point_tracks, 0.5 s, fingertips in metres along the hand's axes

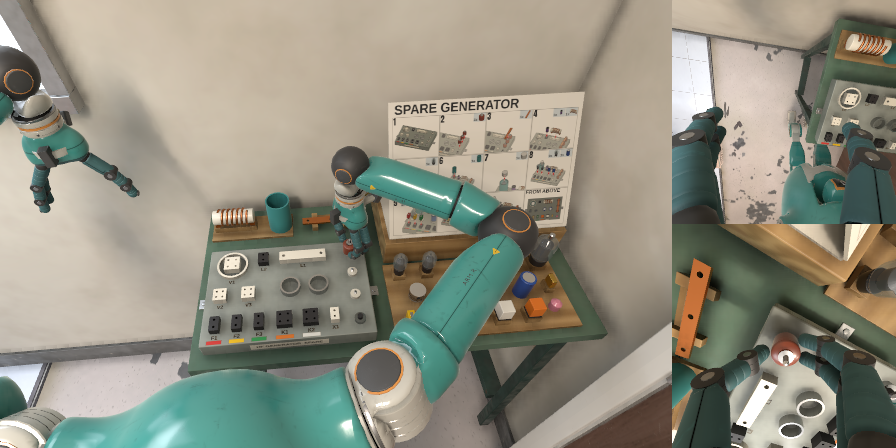R 30 46 931, 1 66 75, 59 60 -54, 31, tips 0 -25 145, 12 24 146, -12 24 147. L -447 -51 730, 1 66 75, 98 -14 11, 126, tips 0 75 145, 12 -74 147, -12 -74 147. Base. Camera 1621, -1 -66 -75
0: (348.7, 206.9, 0.841)
1: (341.5, 236.0, 0.945)
2: (354.9, 250.0, 0.917)
3 thumb: (0.000, -0.025, 0.145)
4 index: (0.012, 0.024, 0.146)
5 middle: (-0.012, 0.024, 0.147)
10: (52.0, 140.7, 0.640)
11: (129.6, 189.3, 0.738)
12: (44.5, 200.1, 0.722)
13 thumb: (0.000, 0.075, 0.145)
14 index: (0.012, -0.074, 0.147)
15 middle: (-0.012, -0.074, 0.147)
base: (0.000, 0.000, 0.000)

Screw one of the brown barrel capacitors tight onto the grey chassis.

0: (348.4, 207.7, 0.839)
1: (336.4, 244.6, 0.928)
2: (358.9, 242.3, 0.932)
3 thumb: (0.000, -0.026, 0.146)
5 middle: (-0.012, 0.023, 0.147)
10: (52.1, 140.7, 0.640)
11: (129.7, 189.3, 0.739)
12: (44.6, 200.1, 0.722)
